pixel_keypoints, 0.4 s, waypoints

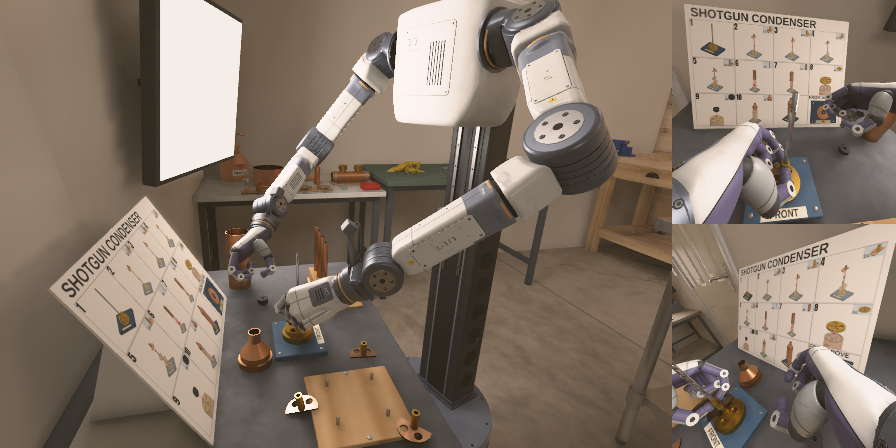R -172 125 807, 40 82 -41, -84 15 -53, 11, tips 17 29 106, 18 65 107, 6 44 74, -10 40 66, -21 39 59. L -78 177 736, -30 53 79, 91 -10 41, 2, tips 18 -34 106, 19 -56 108, 7 -45 63, -10 -43 56, -22 -42 51. Base. Camera 464, 3 -95 -31

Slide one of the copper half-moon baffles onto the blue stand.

R405515500430579502414585498t500500500i500500500m499500500r500500500l500499500 L475601504464634502456637505t500498500i500503499m500501500r500501500l501500500 B500500500
